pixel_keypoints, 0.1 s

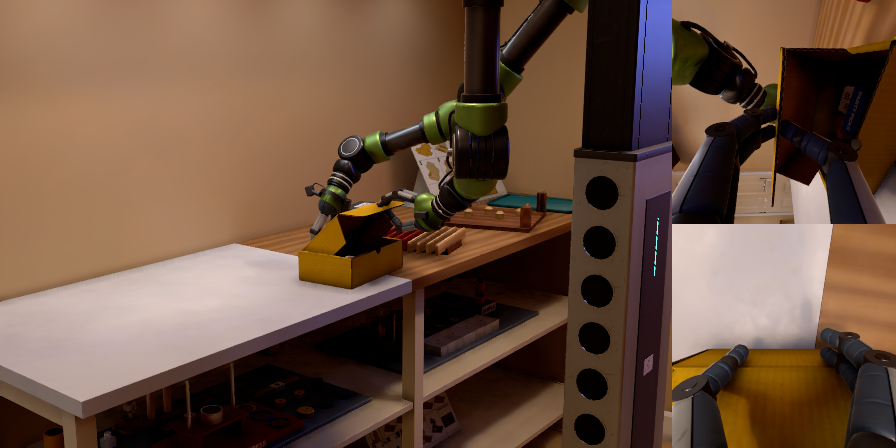R -31 47 2149, -21 91 36, 49 -22 84, 80, tips 0 -49 146, 12 48 146, -12 48 147. L 120 -33 2050, -81 -5 59, 6 98 17, 0, tips 0 2 139, 12 -14 147, -12 -14 148. Base. Camera 563, -1 -98 -21

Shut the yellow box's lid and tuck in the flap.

R498463500478537498498521501t500500499i500500500m500500500 L592481500549487500549470500t500502500i500498500m500498500 B500500500
